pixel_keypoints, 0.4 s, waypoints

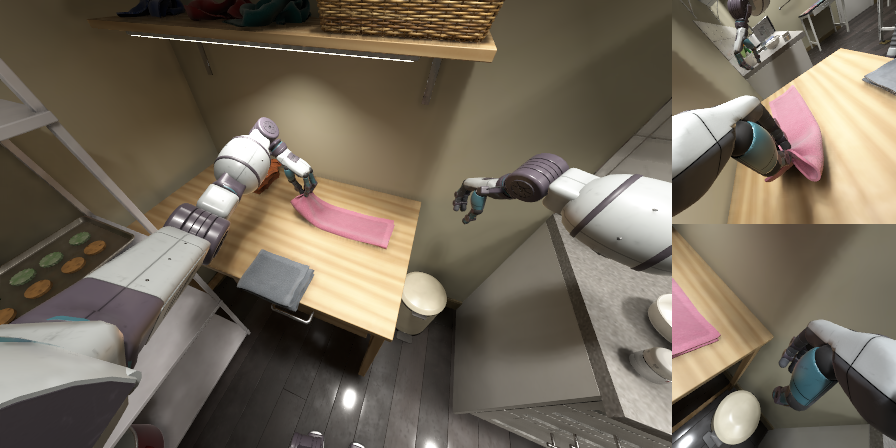R 419 -38 738, -1 68 74, 0 -74 68, 37, tips 21 29 153, 30 87 155, 6 87 155. L -130 -130 900, 11 69 72, -93 -18 31, 0, tips 22 -50 151, 28 -70 154, 6 -66 153. Base. Head 12 48. Camera 1507, 0 -67 -74

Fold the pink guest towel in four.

R642438504629493496621472506t500500500i500499500m500499500 L474398434475440443480442444t503478491i500519492m500504498 B500500500
